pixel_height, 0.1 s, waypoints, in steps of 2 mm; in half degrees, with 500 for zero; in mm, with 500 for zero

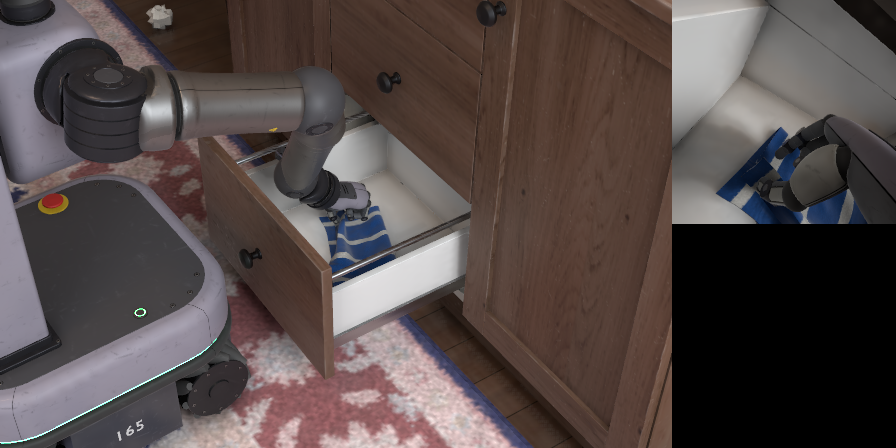R -1 1278 1459, -4 96 27, 95 -4 30, 15, tips 13 19 103, 14 57 104, 5 37 60, -9 34 53. Camera 1402, -1 66 75, 100 2 0

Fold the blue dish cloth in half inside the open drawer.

R351215060500500500502t500493501i500509501m500500502r500500502
